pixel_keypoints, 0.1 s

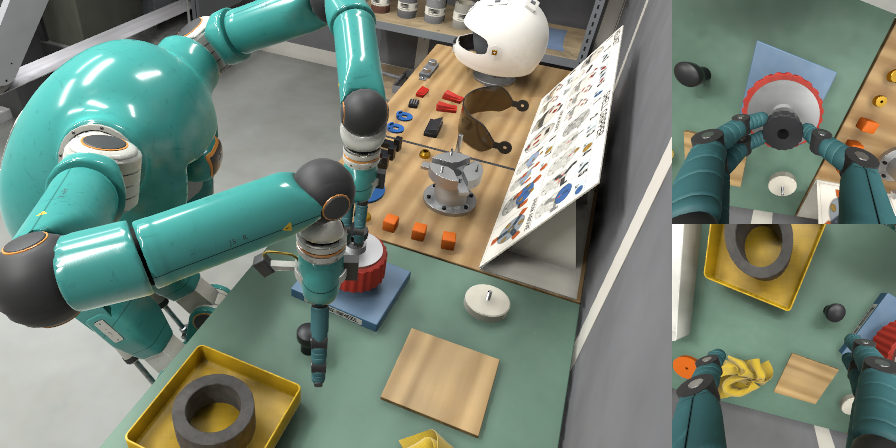R -23 143 789, -4 77 64, -1 -64 77, 126, tips 0 -75 146, 12 74 147, -12 74 147. L 36 10 1032, -3 77 64, 20 -62 76, 34, tips 0 26 145, 12 -25 146, -12 -25 146. Base. Camera 800, 4 -78 -63

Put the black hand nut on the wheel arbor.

R484560500t500501500i500500500m500499500 L523429505522502498514521510t500477491i500518494m500518494 B500500500
